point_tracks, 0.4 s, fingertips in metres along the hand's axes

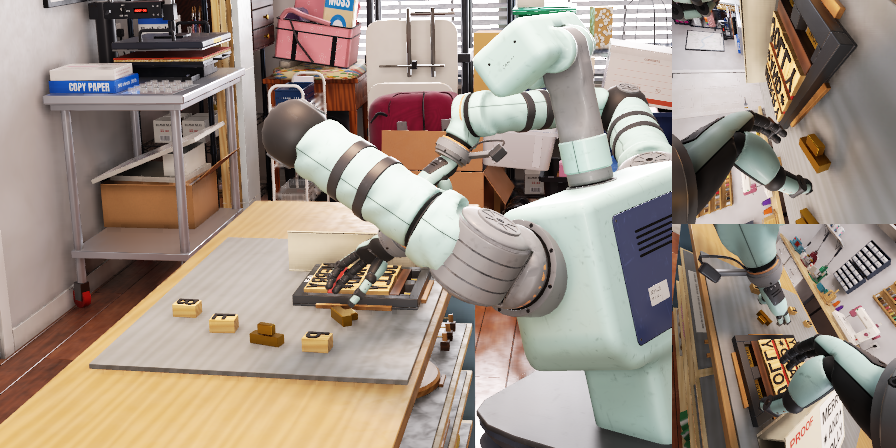R 157 1 1887, 4 96 26, -93 13 -35, 52, tips 12 7 105, 17 72 106, 3 72 105. L 13 109 1765, -60 80 -3, 36 23 -90, 65, tips 12 -1 104, 17 -78 105, 3 -78 105. Base. Camera 617, -3 -97 -26
0: (427.3, 154.0, 1.855)
1: (447.5, 221.1, 1.899)
2: (409.0, 226.7, 1.874)
3 thumb: (0.012, 0.007, 0.105)
4 index: (0.017, 0.072, 0.106)
5 middle: (0.003, 0.072, 0.105)
10: (388.9, 231.2, 1.769)
11: (353.6, 300.2, 1.726)
12: (333.8, 284.6, 1.803)
13 thumb: (0.012, -0.001, 0.104)
14 index: (0.017, -0.078, 0.105)
15 middle: (0.003, -0.078, 0.105)
base: (0.000, 0.000, 0.000)

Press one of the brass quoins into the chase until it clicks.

0: (427.3, 154.0, 1.855)
1: (447.5, 221.1, 1.899)
2: (409.0, 226.6, 1.874)
5 middle: (0.004, 0.072, 0.105)
10: (388.8, 243.9, 1.772)
11: (353.7, 312.9, 1.729)
12: (334.0, 297.4, 1.805)
